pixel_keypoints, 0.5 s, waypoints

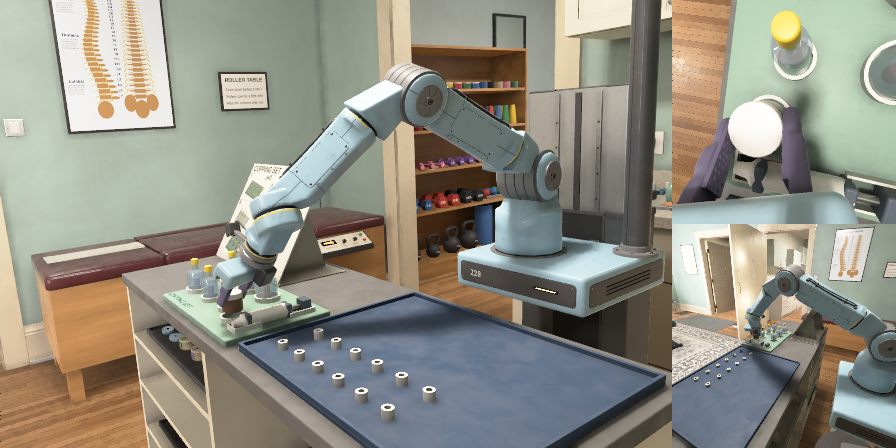R -185 133 1037, -42 77 48, 58 -18 80, 39. Base. Camera 373, -6 -98 -18

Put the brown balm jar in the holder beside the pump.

R426535501393611503413599499 B500500500
